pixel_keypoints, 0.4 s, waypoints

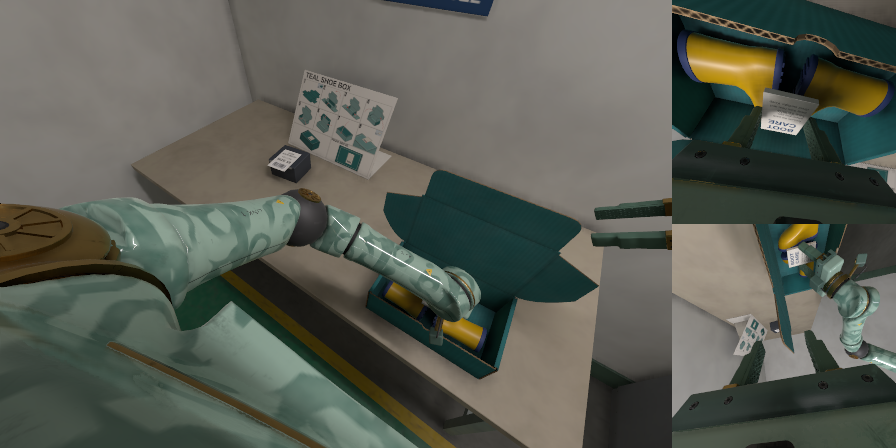R 428 3 428, -62 7 78, -58 63 -52, 56. L 255 174 655, 28 26 92, -82 -44 37, 59. Base. Head 35 50. Camera 1473, 0 -64 -77

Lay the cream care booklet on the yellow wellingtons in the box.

R880492500766480500763525500 L605607513584592514619623508 B500500500
